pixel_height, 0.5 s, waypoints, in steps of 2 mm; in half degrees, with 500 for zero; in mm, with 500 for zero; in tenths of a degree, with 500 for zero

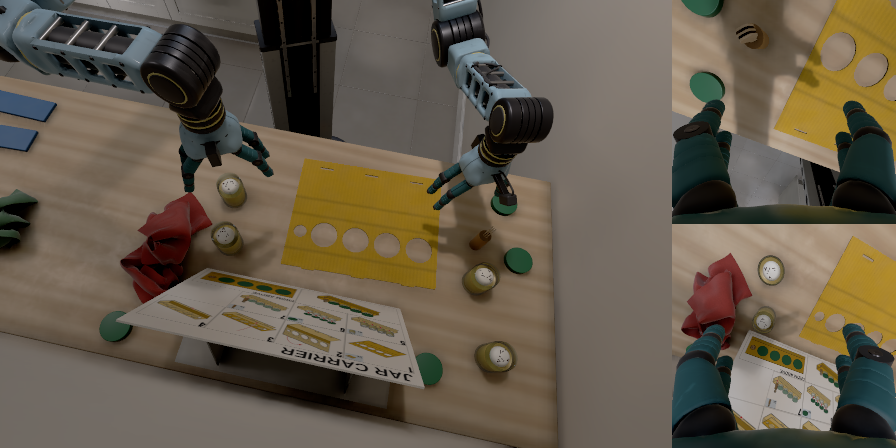R -161 547 328, 0 100 0, 97 0 25, 112, tips 19 -66 131, 19 66 131, -19 66 131, -19 -66 131. L 290 658 355, 0 100 0, -97 0 -25, 112, tips 19 66 131, 19 -66 131, -19 -66 131, -19 66 131. Base. Camera 1648, 4 92 39, 100 -4 0

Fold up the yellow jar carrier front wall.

R228168551500500500500 L466190495500500500500 B497486512
